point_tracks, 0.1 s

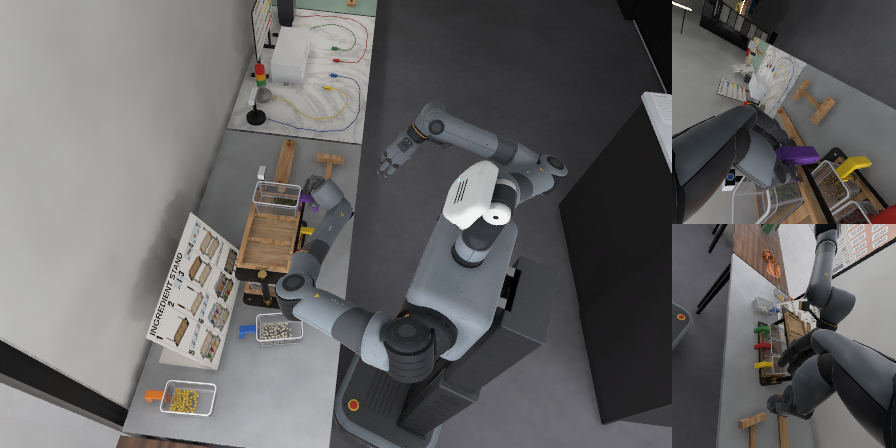R 175 -180 1419, -27 33 91, -70 58 -41, 44, tips 16 16 124, 26 77 125, 6 77 124, -13 41 66. L -78 -81 1466, -42 45 79, -13 83 -55, 23, tips 17 -25 124, 25 -65 125, 6 -64 125, -14 -64 121. Base. Camera 1462, 5 -54 -84
0: (404.4, 149.7, 1.310)
1: (395.6, 162.3, 1.432)
2: (382.7, 172.7, 1.406)
3: (0.016, 0.016, 0.124)
4: (0.026, 0.077, 0.125)
5: (0.006, 0.077, 0.124)
6: (-0.013, 0.041, 0.066)
10: (326.2, 179.6, 1.371)
11: (310.6, 203.8, 1.454)
12: (312.7, 193.6, 1.477)
13: (0.017, -0.025, 0.124)
14: (0.025, -0.065, 0.125)
15: (0.006, -0.064, 0.125)
16: (-0.014, -0.064, 0.121)
base: (0.000, 0.000, 0.000)

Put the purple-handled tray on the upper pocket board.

3: (0.017, 0.016, 0.124)
6: (-0.013, 0.040, 0.066)
10: (326.2, 179.6, 1.371)
11: (310.3, 205.6, 1.450)
12: (313.1, 191.9, 1.481)
13: (0.017, -0.017, 0.124)
14: (0.026, -0.075, 0.125)
15: (0.006, -0.074, 0.125)
16: (-0.015, -0.073, 0.121)
